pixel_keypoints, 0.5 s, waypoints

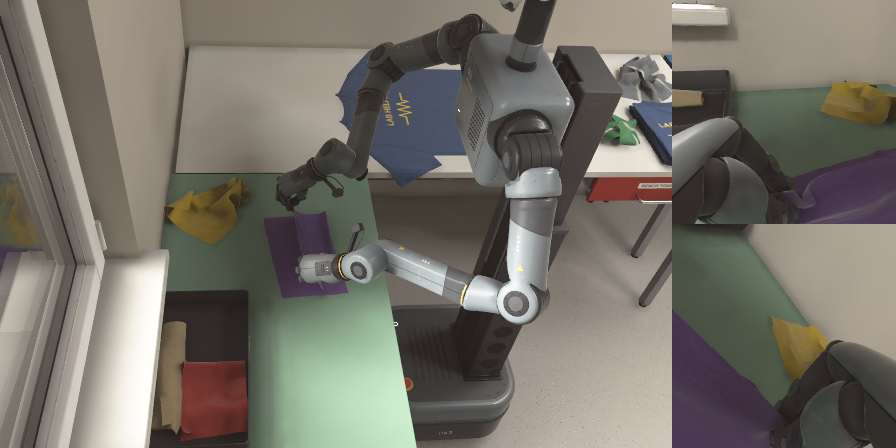R -127 -53 1821, -14 52 84, -97 8 -21, 0, tips 15 41 123, 24 49 124, 6 49 125, -13 47 121. L -67 104 1676, -17 10 98, 98 -8 18, 0, tips 15 -42 123, 24 -49 125, 6 -49 124, -13 -48 121. Base. Camera 2133, 8 -69 -72

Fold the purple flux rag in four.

R444444509446481508439481508t507530485i498481491m500490493r500500500 L466564507467568507459569507t506472485i498519491m500509495r500500500
